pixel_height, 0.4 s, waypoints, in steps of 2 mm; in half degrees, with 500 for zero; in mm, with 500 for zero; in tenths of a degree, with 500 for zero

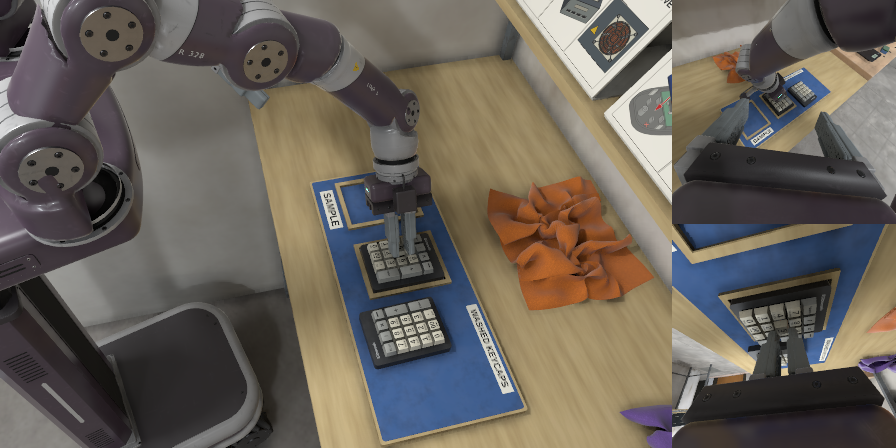R 108 763 540, 11 88 -46, 97 0 22, 15. L -77 516 657, 71 53 -46, -54 -1 -84, 94. Base. Camera 1678, 0 79 61, 100 0 0

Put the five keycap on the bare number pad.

R400247454500500500496 L280076581 B500500500
